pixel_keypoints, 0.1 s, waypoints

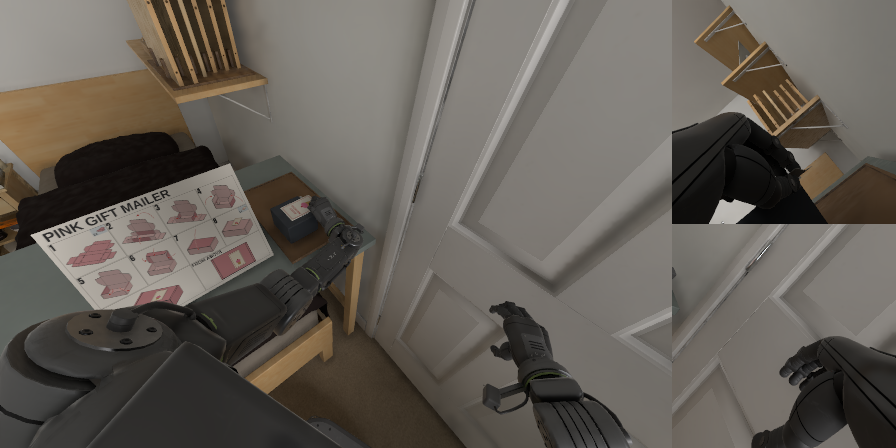R 313 207 490, 11 29 95, 20 -94 26, 58, tips 12 4 104, 18 75 105, 3 75 105, -11 75 103, -23 76 91. L -67 -63 840, -49 -17 86, 28 90 34, 0, tips 13 -35 103, 20 -44 105, 5 -45 105, -8 -34 53, -17 -33 48. Base. Head 28 46. Camera 1446, 0 -69 -72

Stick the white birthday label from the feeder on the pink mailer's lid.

R697670500657685502657628499t500500500i500499500m500500500r500500500l500501500 L496478500481477502478465498t501492497i499506498m500505497r500499495l500499496 B500500500 E495501
